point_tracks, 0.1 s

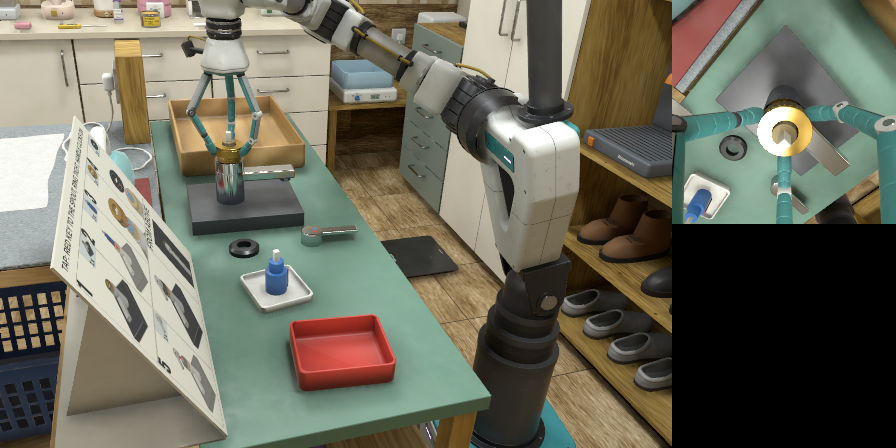R -201 -144 1159, -5 87 48, 85 -22 48, 47, tips 0 -29 198, 26 15 198, -27 16 199. Base. Camera 585, 5 -87 -48
0: (225.1, 83.0, 1.101)
1: (210.4, 149.0, 1.143)
2: (244.0, 143.2, 1.175)
3: (0.000, -0.029, 0.198)
4: (0.026, 0.015, 0.198)
5: (-0.027, 0.016, 0.199)
base: (0.000, 0.000, 0.000)

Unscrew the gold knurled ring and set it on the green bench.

0: (225.0, 83.1, 1.101)
1: (214.3, 148.5, 1.147)
2: (240.6, 143.8, 1.172)
3: (0.000, 0.002, 0.188)
4: (-0.016, -0.009, 0.180)
5: (0.015, -0.007, 0.181)
